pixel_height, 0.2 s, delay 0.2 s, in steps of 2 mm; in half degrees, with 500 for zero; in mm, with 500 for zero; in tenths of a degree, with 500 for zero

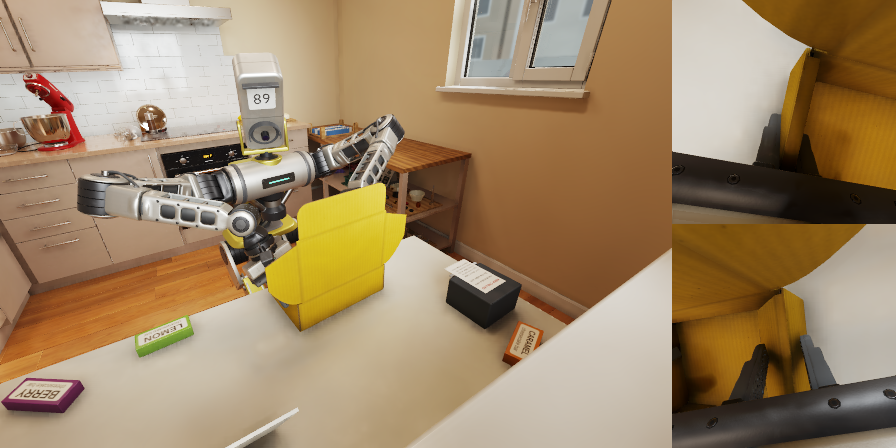R -120 468 554, 41 90 -12, -73 25 -63, 36. L 73 507 689, 19 95 -26, -82 1 -57, 9. Base. Camera 1309, -2 45 89, 100 3 0

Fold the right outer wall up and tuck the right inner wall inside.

R291306405480513529494 L367273400498500499491 B500500500
